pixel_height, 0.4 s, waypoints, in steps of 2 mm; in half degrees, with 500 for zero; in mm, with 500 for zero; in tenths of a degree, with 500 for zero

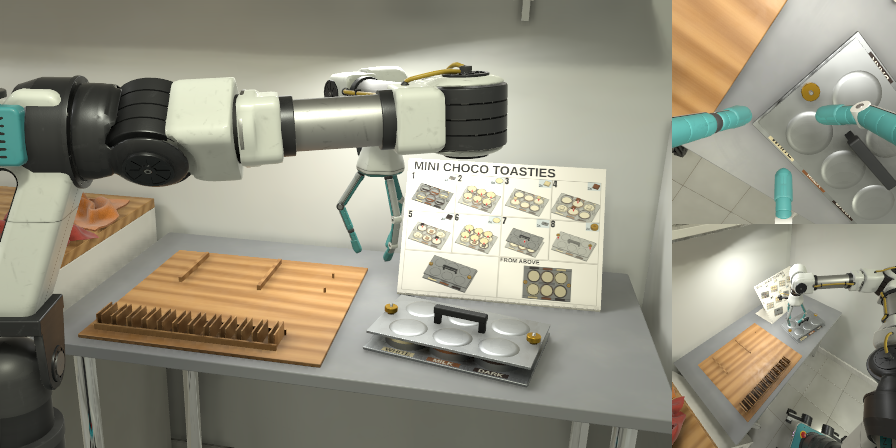R 83 484 1282, 1 100 1, 99 0 -12, 59, tips 0 -36 199, 31 18 200, -32 18 200. Base. Camera 1421, 0 32 95, 100 -1 0

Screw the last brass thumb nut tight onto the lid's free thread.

done
